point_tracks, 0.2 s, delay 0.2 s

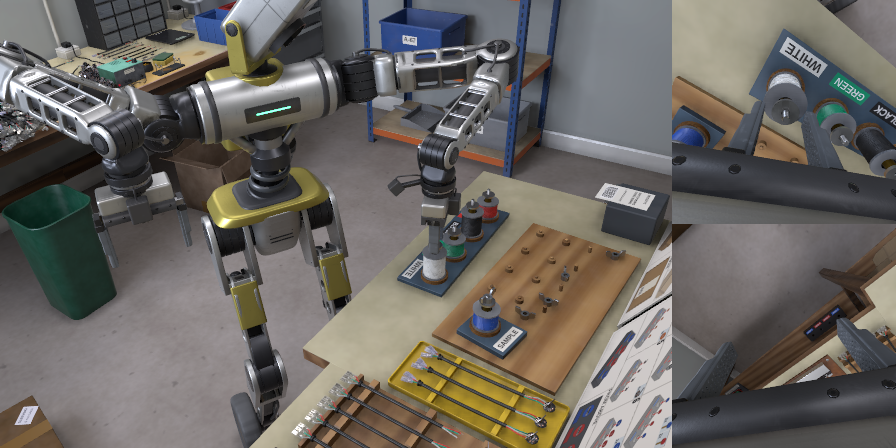R -307 40 1003, 7 82 56, 92 -28 29, 110. L 210 35 1269, 7 83 56, 30 -55 78, 42. Base. Camera 868, -7 -82 -56
0: (131.4, 185.1, 0.936)
1: (110.0, 258.7, 0.984)
2: (188.8, 236.2, 1.022)
10: (436.8, 190.5, 1.202)
11: (437.7, 231.2, 1.293)
12: (432.8, 248.1, 1.245)
base: (0.000, 0.000, 0.000)

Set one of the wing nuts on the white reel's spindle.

0: (131.4, 185.1, 0.936)
1: (109.9, 258.7, 0.984)
2: (188.8, 236.1, 1.022)
10: (469.6, 200.4, 1.159)
11: (468.0, 241.6, 1.250)
12: (460.6, 259.0, 1.204)
